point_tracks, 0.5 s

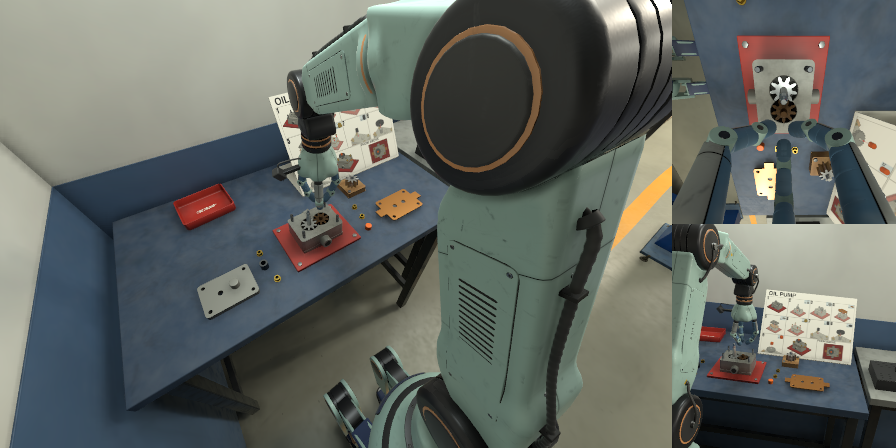R -40 -61 609, -1 65 76, -5 -76 65, 16, tips 0 -19 146, 13 7 145, -13 7 145. Camera 554, 0 -65 -76
0: (316.4, 157.0, 0.518)
1: (318.8, 203.4, 0.598)
2: (318.7, 193.4, 0.621)
3: (0.000, -0.019, 0.146)
4: (0.013, 0.007, 0.145)
5: (-0.013, 0.007, 0.145)

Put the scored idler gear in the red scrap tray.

0: (317.0, 166.8, 0.537)
1: (319.3, 211.4, 0.615)
2: (319.1, 199.8, 0.642)
4: (0.016, 0.010, 0.147)
5: (-0.016, 0.010, 0.147)
